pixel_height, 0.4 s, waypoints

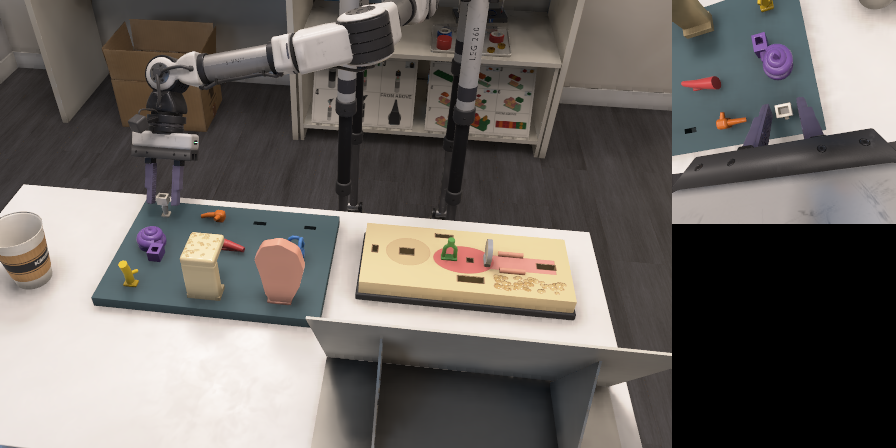R -319 753 944, -7 83 -55, -99 0 13, 36. Base. Camera 813, 0 65 76, 100 0 0

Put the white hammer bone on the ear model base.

R162197060500501499464
